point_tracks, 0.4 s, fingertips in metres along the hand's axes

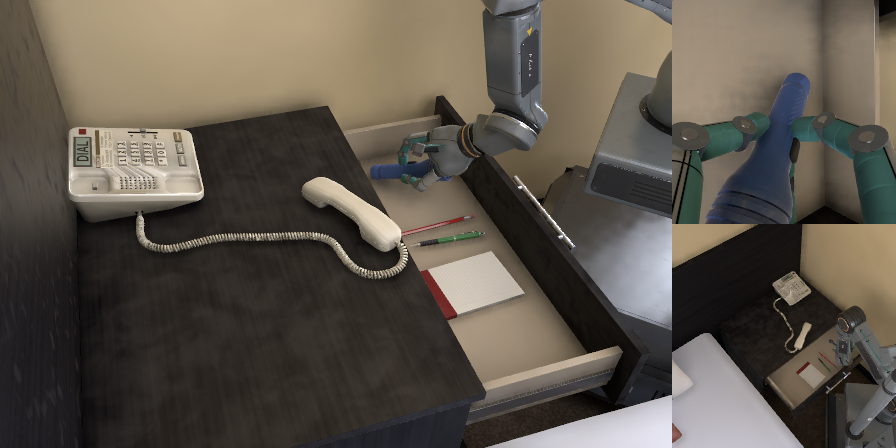R 139 -107 1242, -60 23 77, 21 -88 42, 22, tips 0 -21 145, 13 8 143, -18 10 145. Camera 815, 1 -74 -68
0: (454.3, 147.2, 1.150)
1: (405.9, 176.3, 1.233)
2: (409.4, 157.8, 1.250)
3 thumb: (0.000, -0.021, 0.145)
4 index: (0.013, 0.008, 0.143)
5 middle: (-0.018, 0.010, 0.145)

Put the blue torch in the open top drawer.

0: (452.8, 158.4, 1.166)
1: (405.7, 183.8, 1.252)
2: (408.2, 170.6, 1.264)
3 thumb: (-0.001, -0.005, 0.137)
4 index: (0.000, 0.000, 0.135)
5 middle: (0.001, -0.004, 0.131)
